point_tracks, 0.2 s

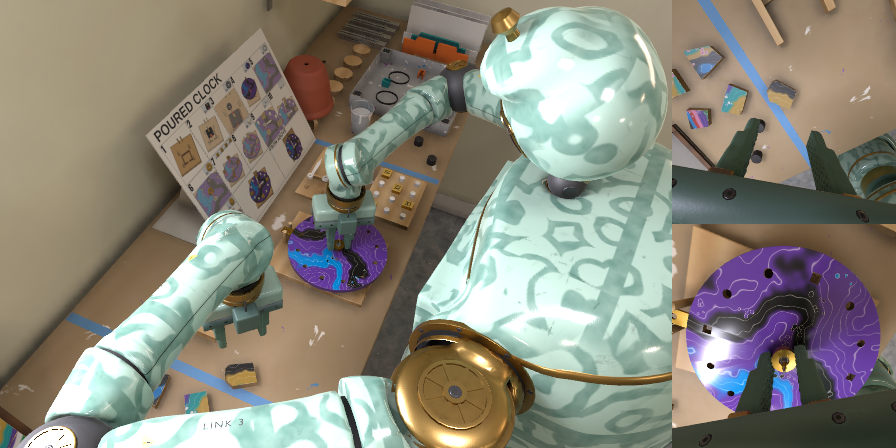R 6 36 1044, -8 65 75, 98 -9 18, 23. L -141 162 789, -10 65 75, 92 -24 32, 50. Base. Camera 867, 9 -66 -75
0: (343.6, 199.8, 0.954)
1: (327.3, 242.5, 1.040)
2: (348.5, 240.4, 1.048)
10: (237.2, 286.4, 0.699)
11: (263.1, 324.5, 0.801)
12: (217.5, 338.8, 0.778)
base: (0.000, 0.000, 0.000)

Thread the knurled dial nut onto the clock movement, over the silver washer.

0: (343.5, 200.1, 0.954)
1: (328.0, 242.8, 1.040)
2: (347.6, 241.0, 1.047)
10: (237.2, 286.5, 0.699)
11: (263.1, 324.6, 0.801)
12: (217.5, 338.9, 0.778)
